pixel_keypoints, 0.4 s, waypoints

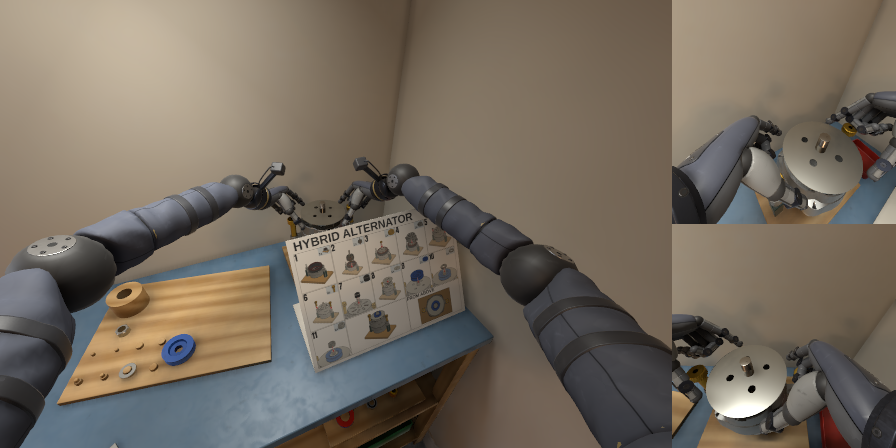R 21 -38 772, -56 68 47, -9 -62 78, 68, tips 15 -10 124, 15 103 125, 6 44 74, -9 40 66, -21 39 59. L -99 -30 766, 61 58 54, 10 62 -78, 68, tips 15 9 124, 15 -103 124, 6 -44 74, -10 -41 67, -21 -39 60. Base. Camera 617, 0 -80 -60

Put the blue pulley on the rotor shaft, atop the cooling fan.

R534416473509480469506452481t500500500i500500500m500500500r500500500l500500500 L430426471462485468463456479t500500500i500500500m500500500r500500500l500500500 B500500500
